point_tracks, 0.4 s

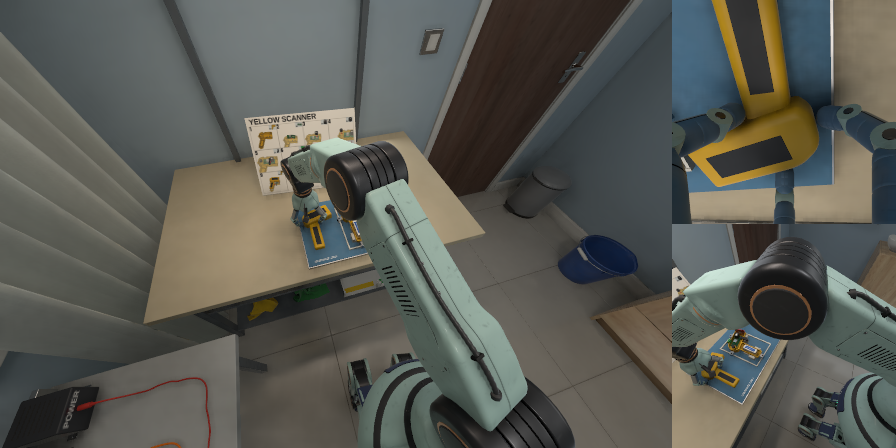R -100 -23 853, 4 56 83, -92 -30 25, 66, tips 0 -44 146, 33 20 146, -35 21 146. Base. Camera 1512, 0 -58 -81
0: (303.6, 196.4, 0.753)
1: (318.9, 220.4, 0.842)
2: (298.6, 213.8, 0.864)
3: (0.000, -0.044, 0.146)
4: (0.033, 0.020, 0.146)
5: (-0.035, 0.021, 0.146)
base: (0.000, 0.000, 0.000)

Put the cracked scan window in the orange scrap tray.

0: (303.1, 193.6, 0.742)
1: (319.2, 218.4, 0.831)
2: (297.7, 211.4, 0.853)
3: (0.000, -0.043, 0.146)
4: (0.037, 0.022, 0.146)
5: (-0.037, 0.022, 0.146)
